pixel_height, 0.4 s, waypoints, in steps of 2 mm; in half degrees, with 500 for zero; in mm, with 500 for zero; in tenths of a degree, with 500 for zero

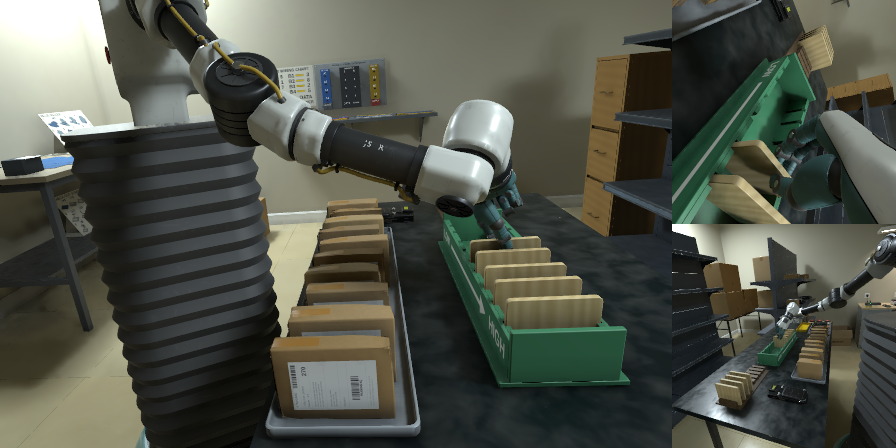R 242 252 623, 44 90 0, 5 -3 100, 3, tips 15 38 124, 24 57 125, 6 56 125, -10 43 56, -22 42 51. Base. Camera 1093, -3 31 95, 100 9 0

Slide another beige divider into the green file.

R503242418500500500509t500495500i500505500m500506500r500500500l500500500 B500500500
